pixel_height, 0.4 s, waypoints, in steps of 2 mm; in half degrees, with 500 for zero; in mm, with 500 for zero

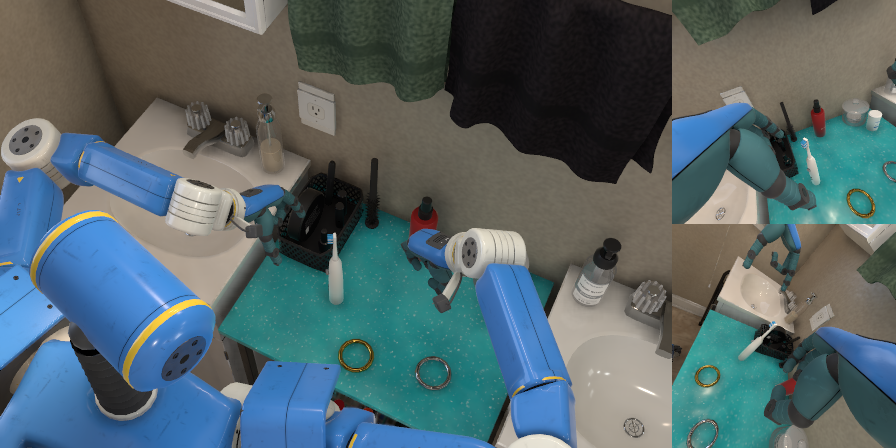R 130 1115 632, 0 100 0, -57 1 82, 12, tips 17 27 107, 18 65 107, 6 44 74. L -97 1110 714, 38 91 -16, -37 -1 -93, 59, tips 15 3 125, 15 -97 126, 6 -44 75. Camera 2207, -1 83 55, 100 1 0

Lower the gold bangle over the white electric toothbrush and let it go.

R387313474500442501499t500502500i500501500m500500500 L302304479491503477501t500500500i500500500m500500500
